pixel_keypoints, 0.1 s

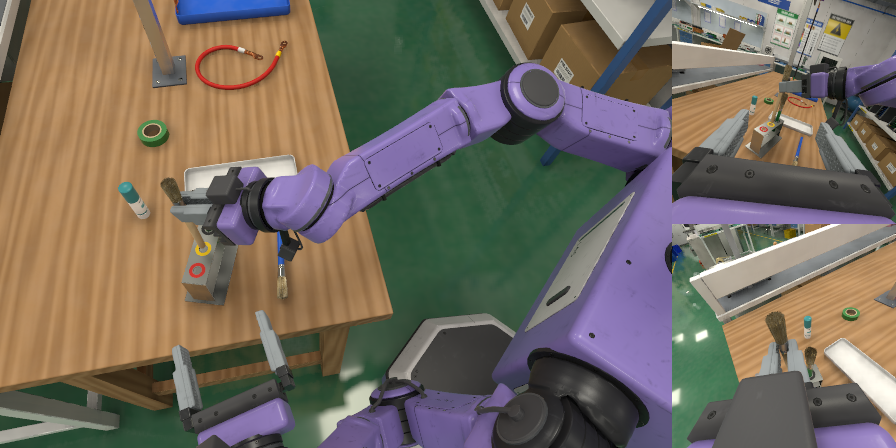R -211 -24 607, -89 0 45, 25 -84 48, 14. L -136 141 519, -38 -78 50, 92 -38 11, 94. Camera 750, 3 -49 -87

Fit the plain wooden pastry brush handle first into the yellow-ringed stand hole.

R420475511349486516355468505 L415824500
